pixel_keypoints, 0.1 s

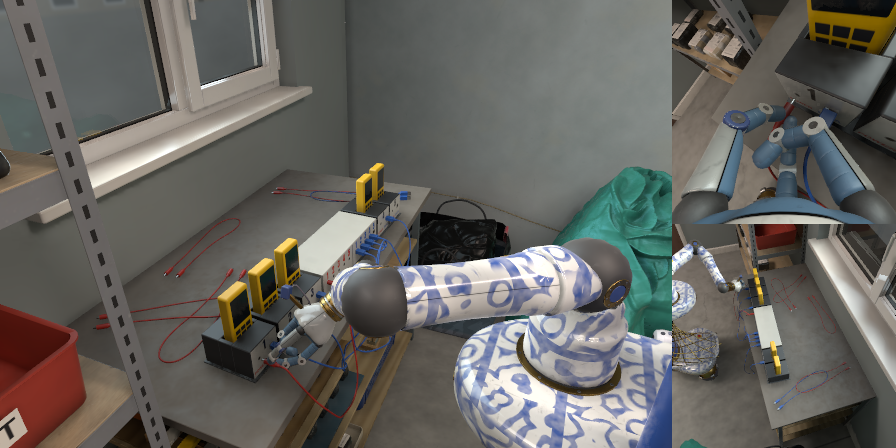R -127 276 960, -75 66 4, 23 21 95, 11, tips 0 -7 143, -18 -11 96, -5 12 146. Base. Camera 1501, -4 -88 -47

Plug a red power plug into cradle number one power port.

R480642502433699499440698505t500517489i500500500m509477489 B500500500
